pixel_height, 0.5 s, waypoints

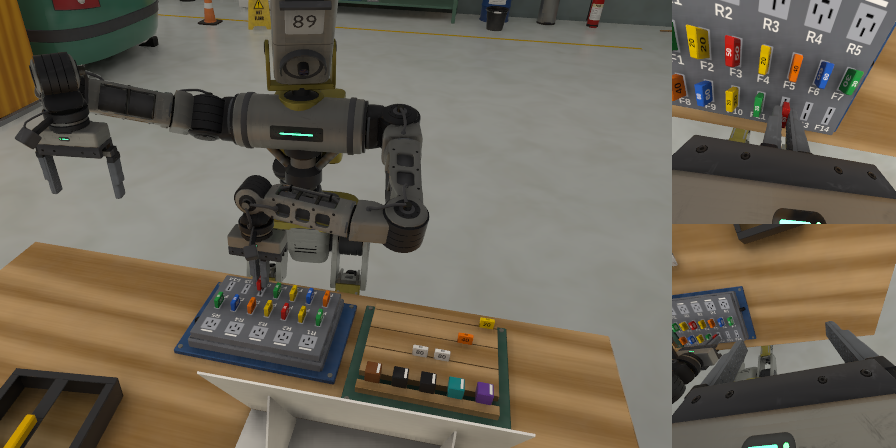R -442 475 835, 0 100 0, -99 0 12, 110. L -150 718 878, 0 100 0, -97 0 23, 8. Base. Camera 790, 1 55 84, 100 -1 0

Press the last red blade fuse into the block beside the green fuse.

R086187315 L260284059500500500492 B500500500
